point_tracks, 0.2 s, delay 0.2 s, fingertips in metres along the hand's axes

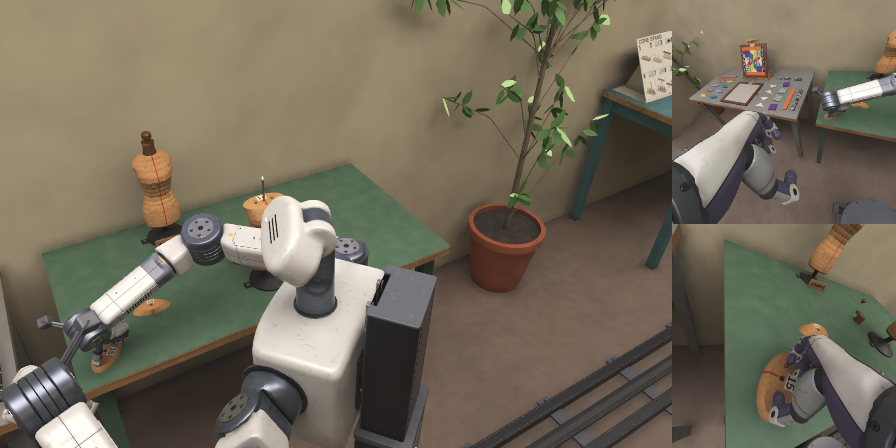R -574 314 1406, -18 78 59, 9 -59 80, 30, tips 16 16 109, 16 78 109, 6 43 71, -10 40 63, -21 39 56. L -407 265 861, 14 50 86, 94 22 -27, 34, tips 15 -13 111, 15 -81 112, 6 -44 74, -10 -41 66, -21 -39 59. Base. Camera 1889, 1 -81 -59
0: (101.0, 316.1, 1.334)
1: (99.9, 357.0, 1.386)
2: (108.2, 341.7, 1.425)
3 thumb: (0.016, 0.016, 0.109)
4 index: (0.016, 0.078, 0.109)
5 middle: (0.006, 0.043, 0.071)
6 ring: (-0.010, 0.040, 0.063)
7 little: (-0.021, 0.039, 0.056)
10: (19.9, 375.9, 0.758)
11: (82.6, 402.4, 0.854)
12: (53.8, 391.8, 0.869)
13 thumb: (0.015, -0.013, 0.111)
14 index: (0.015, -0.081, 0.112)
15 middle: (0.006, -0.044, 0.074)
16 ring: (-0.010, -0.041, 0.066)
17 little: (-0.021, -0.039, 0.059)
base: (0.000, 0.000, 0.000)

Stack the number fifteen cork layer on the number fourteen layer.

0: (97.5, 297.0, 1.291)
1: (97.9, 337.8, 1.348)
2: (103.6, 327.1, 1.376)
3 thumb: (0.016, 0.021, 0.108)
4 index: (0.016, 0.073, 0.107)
5 middle: (0.006, 0.043, 0.067)
6 ring: (-0.010, 0.040, 0.058)
7 little: (-0.021, 0.040, 0.053)
10: (20.0, 375.9, 0.758)
11: (82.8, 402.4, 0.854)
12: (53.8, 391.7, 0.868)
17 little: (-0.021, -0.039, 0.060)
